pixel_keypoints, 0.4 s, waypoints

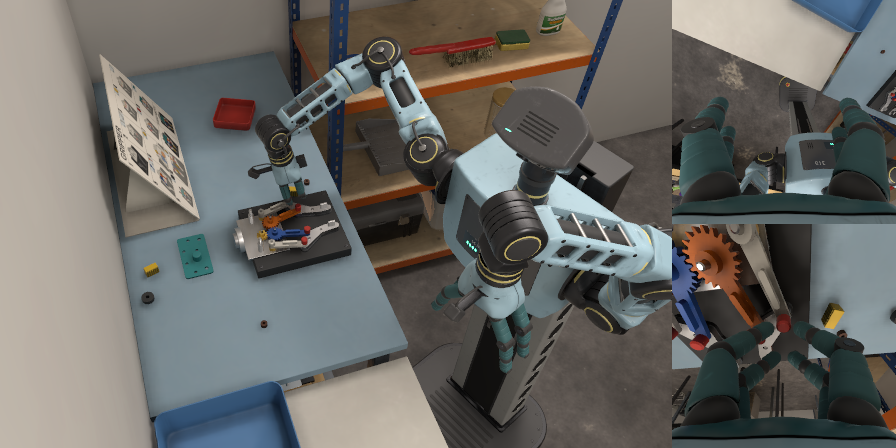R -105 -77 1765, 19 61 77, -21 -75 63, 19, tips 18 -18 131, 19 18 131, -19 12 129, -19 -11 129. L 207 147 989, -2 65 76, -65 -59 48, 112, tips 19 66 131, 19 -66 131, -19 -66 131, -19 66 131. Base. Camera 1375, 2 -65 -76

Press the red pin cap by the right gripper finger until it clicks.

R447403496460460495457441498t500499500i500501500m500506501r500494501 L658577500
